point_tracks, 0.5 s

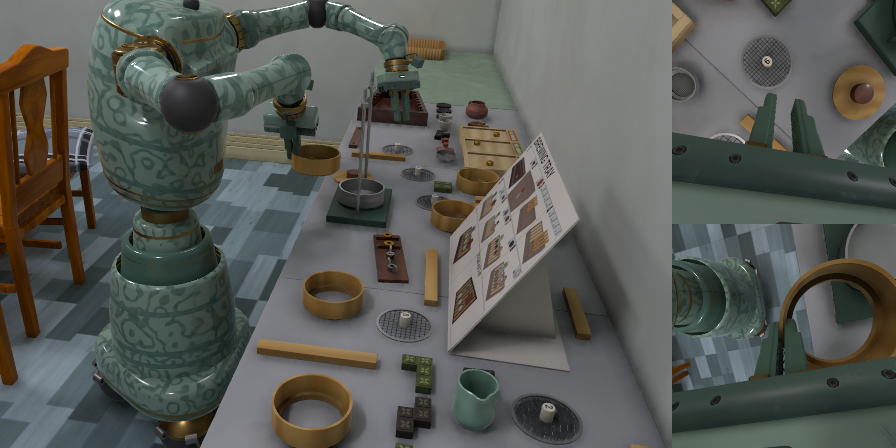R -96 -160 1368, 0 67 74, 99 11 -10, 4. L 183 -297 1682, 12 99 10, -91 15 -39, 18. Base. Camera 618, 4 -90 -44
0: (289.6, 109.1, 1.279)
1: (287.3, 151.6, 1.369)
2: (297.7, 152.6, 1.367)
10: (396.3, 72.0, 1.670)
11: (395.0, 116.3, 1.675)
12: (406.8, 115.3, 1.689)
base: (0.000, 0.000, 0.000)

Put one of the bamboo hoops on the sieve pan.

0: (305.8, 103.7, 1.360)
1: (310.4, 144.5, 1.450)
2: (317.7, 146.2, 1.442)
10: (396.3, 72.0, 1.671)
11: (395.1, 116.4, 1.675)
12: (406.9, 115.3, 1.690)
